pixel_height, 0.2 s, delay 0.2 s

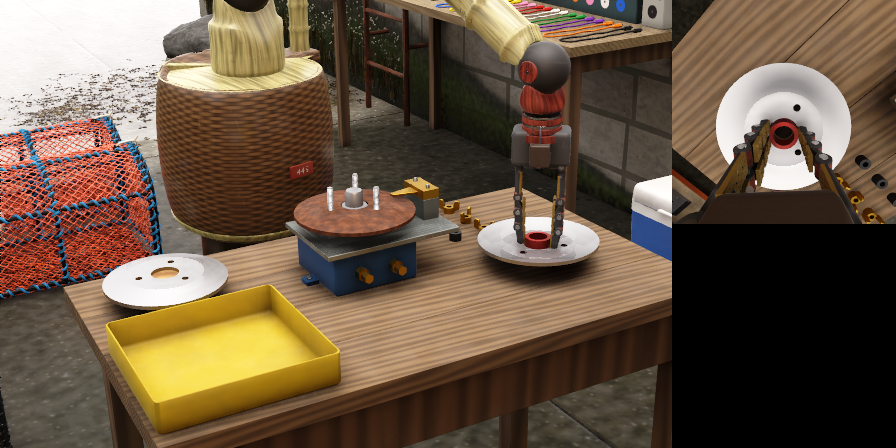R 310 670 1596, 0 100 0, -97 0 23, 41. Base. Camera 727, -2 37 93, 100 4 0

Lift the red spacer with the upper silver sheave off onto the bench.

R536243035499499500515 B500500500
